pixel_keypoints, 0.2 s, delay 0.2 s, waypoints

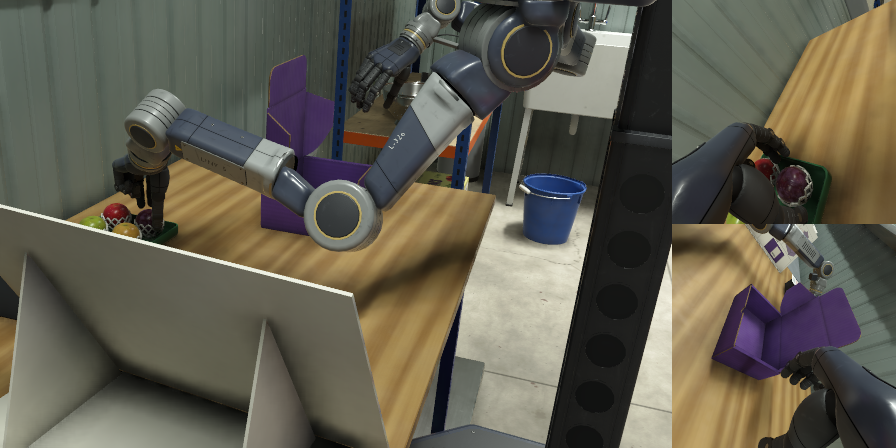R 84 -247 1460, -38 81 45, -58 17 -80, 73, tips 15 3 124, 21 91 125, 4 90 125, -13 91 122, -27 91 108. L -308 -22 1183, -11 86 49, 43 49 -76, 60, tips 15 -9 125, 23 -85 125, 6 -84 125, -10 -40 66, -21 -39 60. Base. Camera 1280, 6 -92 -38

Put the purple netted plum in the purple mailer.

R564240500552319501526321498t500500500i500500500m500500500r500500500l500501500 L317392504321506505311474502t500498500i500502500m500502500r500500499l500500501 B500500500
